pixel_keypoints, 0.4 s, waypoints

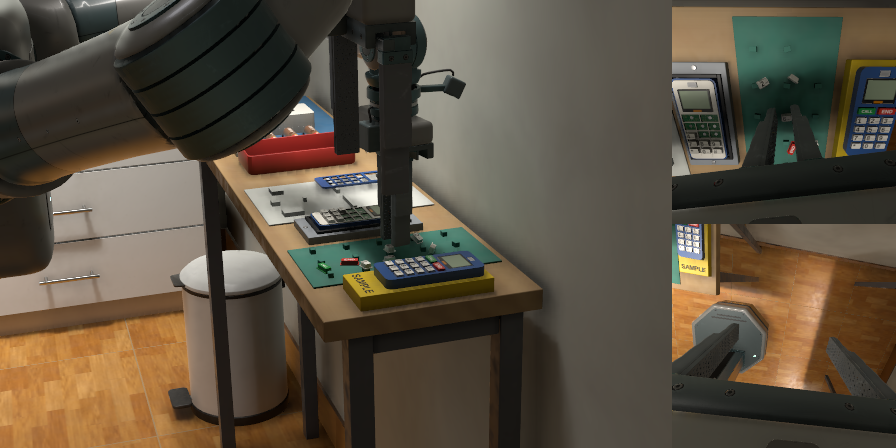R 32 -61 1056, 3 94 34, 30 32 -90, 128. L 80 12 1513, 3 94 34, 42 29 -86, 21. Camera 555, -3 -94 -34

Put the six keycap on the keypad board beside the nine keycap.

R530214500508374500559436500 L557393500565528500552513500
